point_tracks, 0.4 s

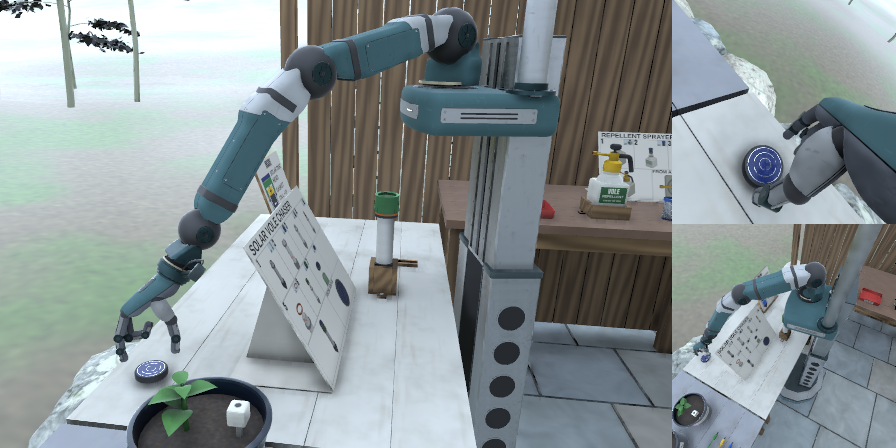R -338 229 923, 9 99 13, -97 11 -20, 49, tips 15 2 124, 15 90 125, 6 43 74. Base. Camera 561, 1 -95 -31
0: (138.8, 285.0, 0.908)
1: (168.0, 346.5, 0.930)
2: (127.8, 352.8, 0.916)
3: (0.015, 0.002, 0.124)
4: (0.015, 0.090, 0.125)
5: (0.006, 0.043, 0.074)
base: (0.000, 0.000, 0.000)

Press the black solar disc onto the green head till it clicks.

0: (141.0, 300.4, 0.913)
1: (170.1, 361.1, 0.936)
2: (129.5, 367.7, 0.921)
4: (0.015, 0.091, 0.125)
base: (0.000, 0.000, 0.001)
